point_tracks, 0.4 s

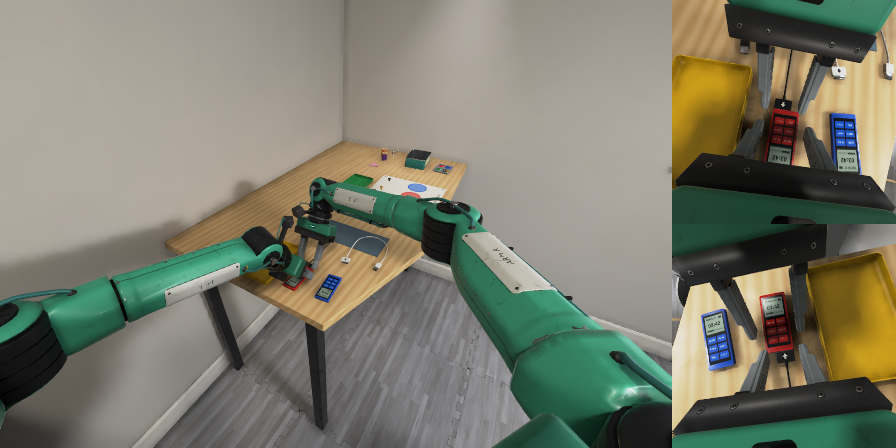R -82 108 813, -26 96 13, -86 -29 42, 42. L -100 131 778, 29 39 88, 86 29 -41, 56. Camera 570, 0 -82 -57
0: (316.9, 220.6, 0.797)
1: (315.6, 263.9, 0.800)
2: (298.1, 256.6, 0.826)
10: (279.1, 258.1, 0.673)
11: (310.3, 275.2, 0.762)
12: (288.1, 265.3, 0.793)

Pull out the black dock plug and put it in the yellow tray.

0: (316.9, 221.5, 0.798)
1: (315.6, 264.6, 0.801)
2: (298.1, 257.3, 0.827)
10: (278.9, 258.6, 0.674)
11: (310.2, 275.5, 0.764)
12: (288.0, 265.8, 0.795)
